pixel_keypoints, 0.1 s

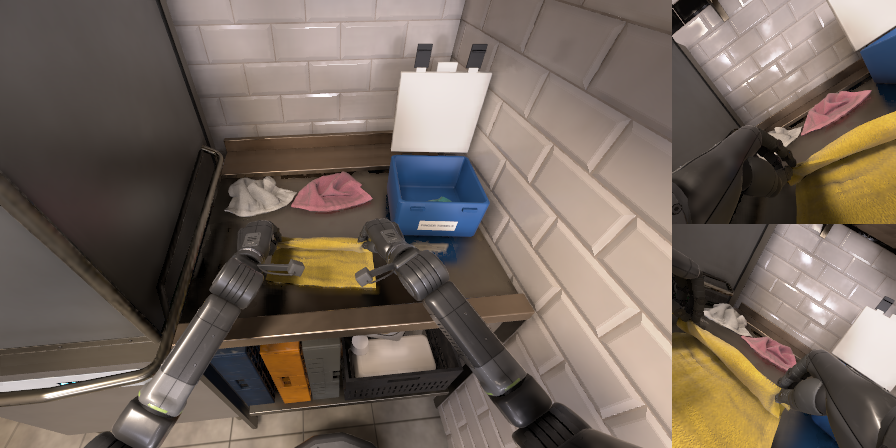R 72 50 726, -24 28 93, -21 -95 23, 0, tips 15 46 125, 23 54 127, 7 55 128, -12 47 121, -27 49 110. L -155 48 728, 7 24 97, 9 97 -24, 0, tips 17 -47 122, 27 -56 126, 4 -52 124, -13 -49 122, -27 -51 110. Base. Head -6 46. Camera 1475, 0 -70 -72

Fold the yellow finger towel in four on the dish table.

R548525480530545485528533484t506539479i496475489m497484491r500500500l500500500 L420526484435545487435528488t503474485i492520491m501508496r500500500l500500500 E500500
